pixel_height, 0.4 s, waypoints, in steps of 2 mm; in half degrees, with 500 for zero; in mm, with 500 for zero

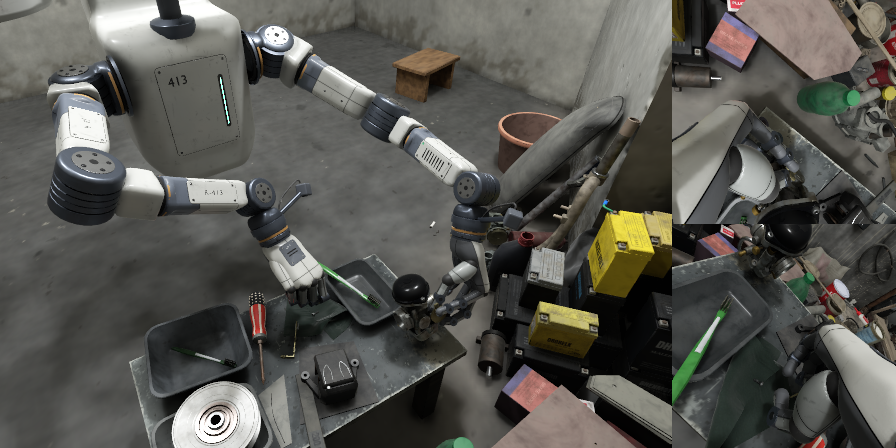R -67 641 546, 0 100 -1, 72 0 -69, 7, tips 17 30 106, 18 60 107, 7 44 74, -10 40 66, -21 39 59. L 173 603 477, -68 51 -52, -66 -74 13, 2, tips 8 -34 123, 20 -38 121, 10 -65 128, -14 -65 123, -29 -51 109. Camera 916, -1 64 77, 100 2 0

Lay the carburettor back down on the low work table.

R310301132500504499501t500501501i500503501m499500501r500501500l501500500 L440315155512509486498t520473489i499508495m495525487r501507498l499500500
